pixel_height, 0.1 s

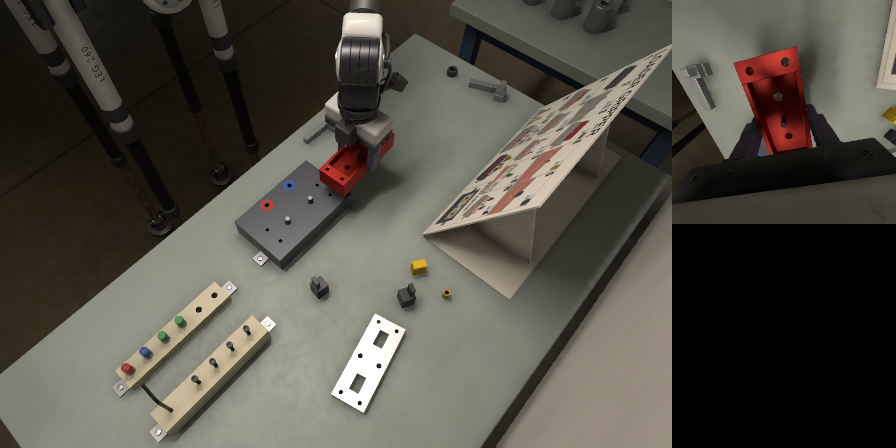R 27 734 572, 0 100 1, 77 0 -63, 58. Base. Camera 823, -1 87 50, 100 2 0

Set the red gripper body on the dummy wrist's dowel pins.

R333167099500502500490
